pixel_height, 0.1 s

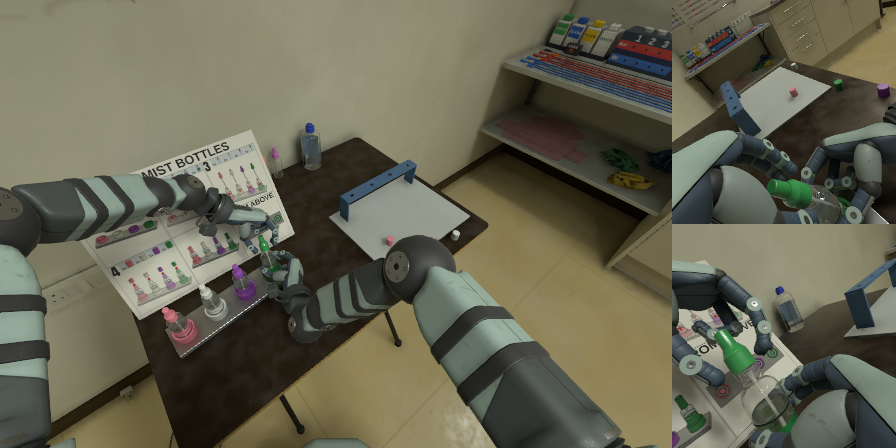R -161 606 415, -84 25 47, 49 0 87, 25, tips 14 18 105, 20 56 105, 6 56 105, -8 37 47. L -166 546 424, 20 94 -27, -82 1 -57, 32, tips 13 -17 104, 20 -62 105, 5 -62 105, -9 -34 56. Base. Head 0 48. Camera 659, 0 75 67, 100 0 0

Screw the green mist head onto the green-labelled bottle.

R269262053500500500485t501529490i498487496m499489496r500500500 L263244113500500500499t500499500i500501500m500501500r500500500 B500500500
